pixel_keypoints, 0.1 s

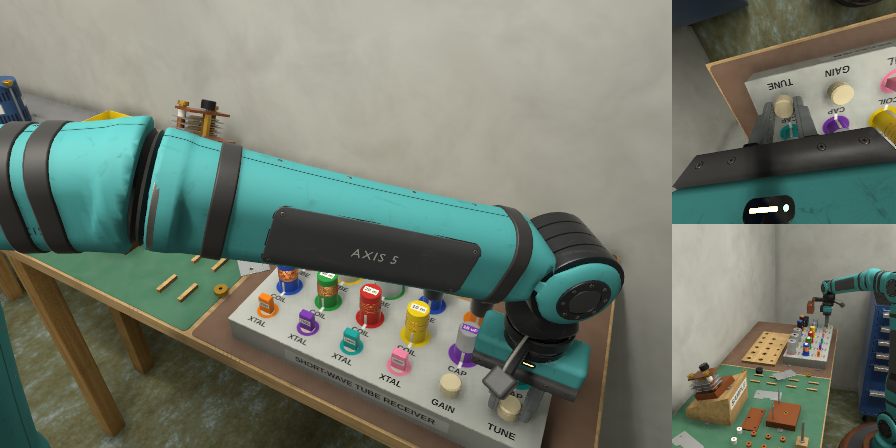R 214 221 587, 1 80 60, -88 -28 39, 27. Camera 598, -1 -81 -59

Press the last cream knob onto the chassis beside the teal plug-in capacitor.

R690688524677785530660775512
